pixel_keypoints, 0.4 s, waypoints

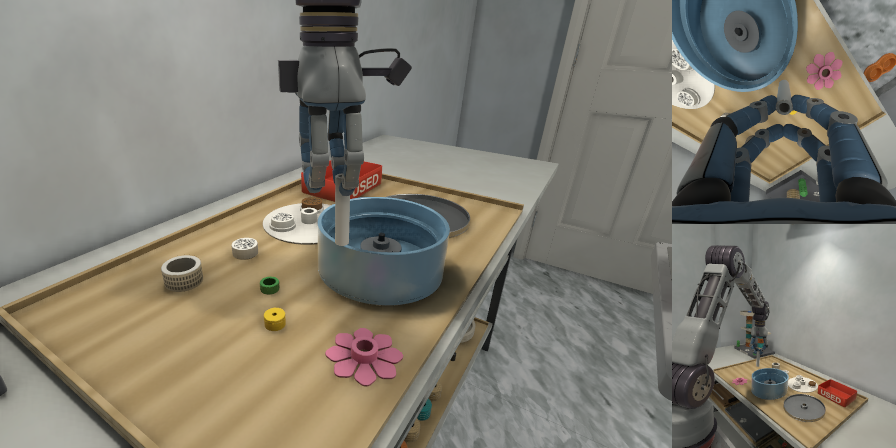R -9 -52 481, -1 90 44, 23 43 -87, 11, tips 19 -13 147, 18 14 147, -18 4 144, -18 -7 144. Base. Camera 362, 1 -90 -44

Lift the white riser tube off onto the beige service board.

R435352393446510396438522414t500513494i500481491m500489494r500511494
